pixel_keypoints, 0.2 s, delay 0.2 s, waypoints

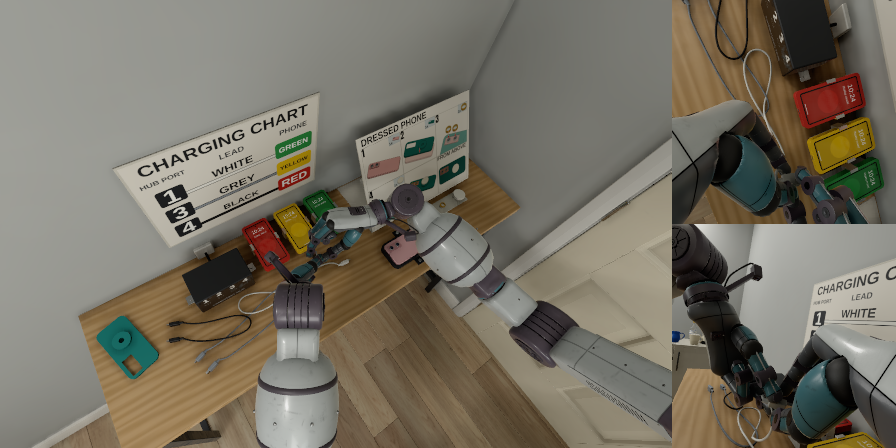R -44 73 870, -60 72 34, -75 -38 -53, 8, tips 21 38 153, 23 78 155, 9 54 88. L -54 98 862, 41 -44 80, 57 -56 -60, 3, tips 21 -40 154, 24 -72 156, 9 -55 80. Base. Camera 926, 9 -50 -86

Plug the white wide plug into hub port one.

R518476490493532490484526490t500500500i500500500m500500504 L450603495477557500473562494t501487497i502514495m500500500 B500500500
